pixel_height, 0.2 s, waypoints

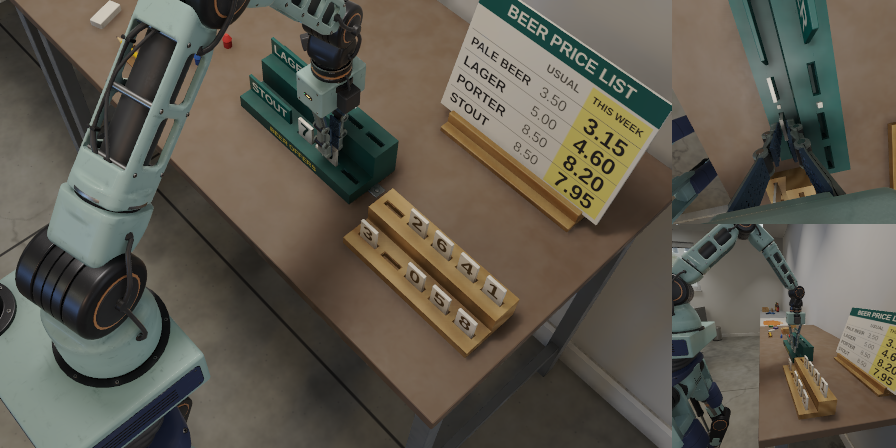R 6 1072 847, 0 100 0, 74 0 67, 12. Base. Camera 1145, 1 84 54, 100 -1 0

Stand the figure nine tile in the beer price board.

R329141073500500500502 B500500500
